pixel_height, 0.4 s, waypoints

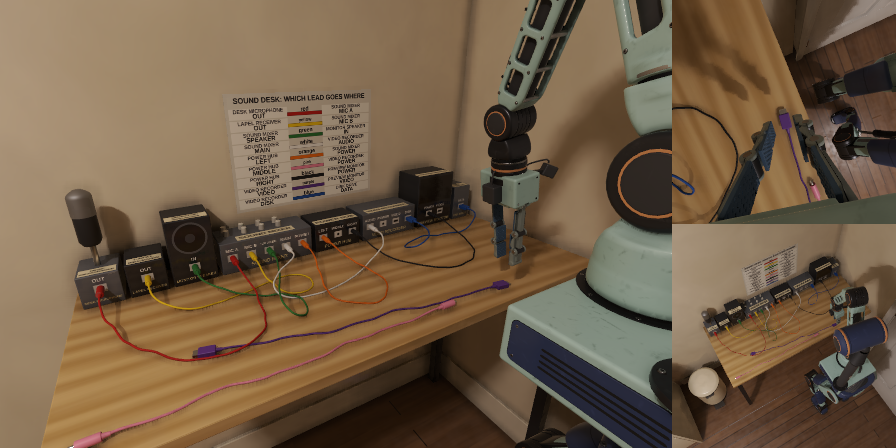R 361 348 711, 16 99 6, 34 0 -94, 30. Base. Camera 437, -1 36 93, 100 2 0

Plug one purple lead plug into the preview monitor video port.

R498279018500500500500 B500500500
